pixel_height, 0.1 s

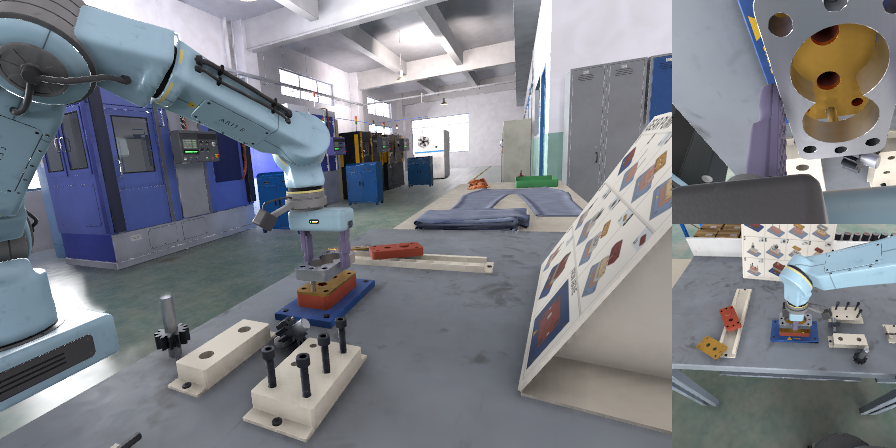R -55 163 583, 0 100 0, 89 0 -45, 58. Camera 237, -1 18 98, 100 8 0

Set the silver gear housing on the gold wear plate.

R311265062500500500490
